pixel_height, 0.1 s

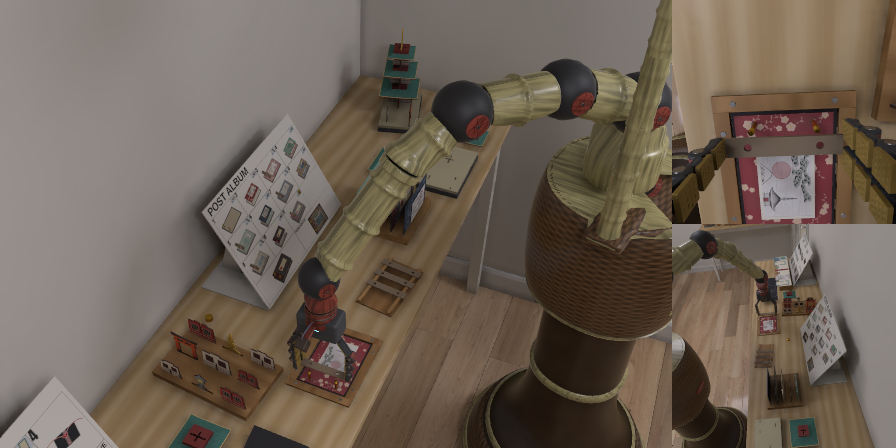R -45 1391 1069, 1 100 0, -91 1 41, 103. Base. Camera 1447, -1 67 74, 100 1 0

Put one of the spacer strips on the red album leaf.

R322368051500500500487 B500500500
